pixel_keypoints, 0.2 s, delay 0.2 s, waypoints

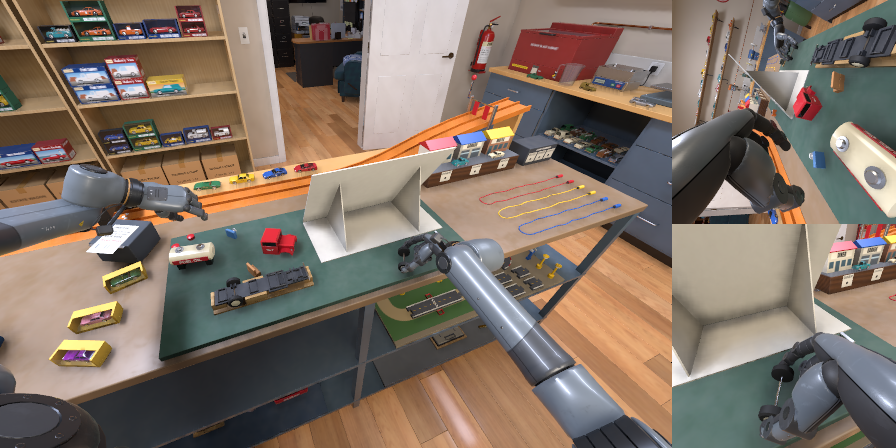R 200 96 782, -63 50 59, 27 -57 78, 45, tips 17 4 124, 27 88 125, 6 44 73, -13 40 65. L -388 -22 745, 4 30 95, -99 16 -1, 31, tips 17 -13 124, 26 -79 125, 6 -44 75, -13 -40 66. Base. Camera 617, 0 -76 -65

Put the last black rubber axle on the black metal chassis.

R605514487568555492569535484t500501500i500498500m500500500r500500500 L327460500345488500367483500t500500500i500501500m500500500r500500500
